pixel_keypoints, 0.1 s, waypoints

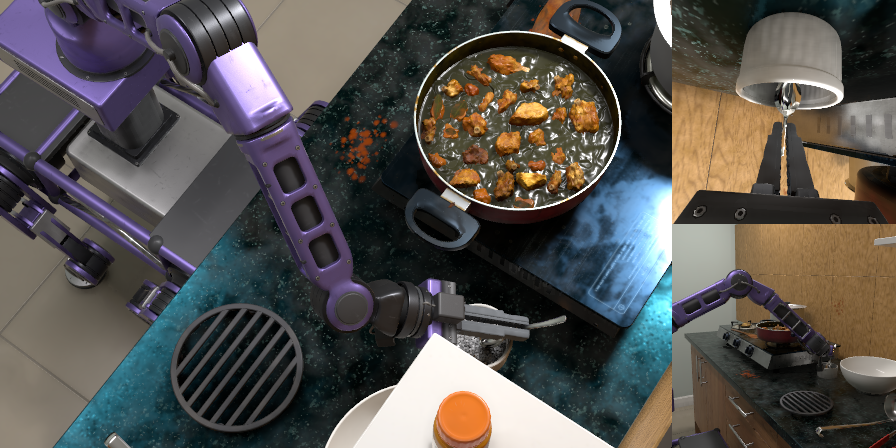R 233 134 1423, 93 17 34, 2 -92 40, 5. Camera 1444, -7 -41 -91

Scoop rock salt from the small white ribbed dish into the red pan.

R586640511670670511669648510
